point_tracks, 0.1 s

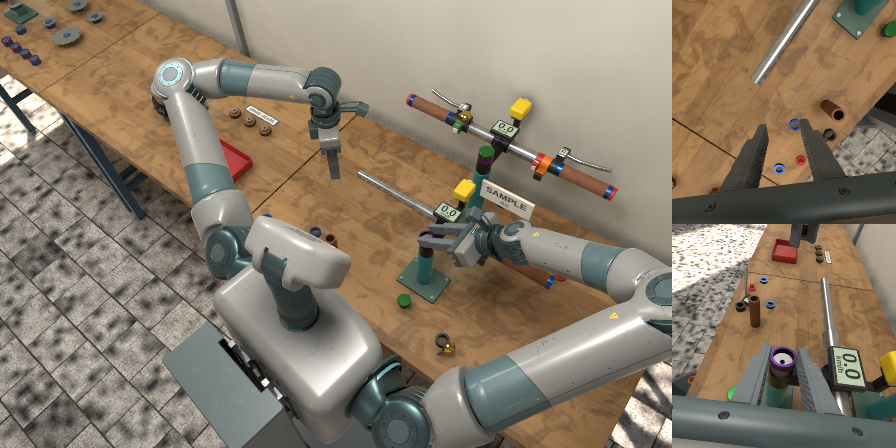R 219 27 1243, -56 -4 83, 64 -66 40, 35. L -5 -147 1351, 10 57 82, 9 81 -57, 44. Base. Camera 1279, -9 -57 -82
0: (466.7, 237.6, 1.144)
1: (421.3, 242.3, 1.233)
2: (434.4, 226.8, 1.254)
10: (328.2, 132.6, 1.253)
11: (334.3, 175.2, 1.332)
12: (332.0, 156.5, 1.369)
base: (0.000, 0.000, 0.000)

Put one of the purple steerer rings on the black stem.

0: (470.6, 244.1, 1.150)
1: (424.3, 243.5, 1.236)
2: (435.1, 230.6, 1.253)
10: (328.1, 132.7, 1.252)
11: (334.2, 175.2, 1.332)
12: (331.9, 156.5, 1.369)
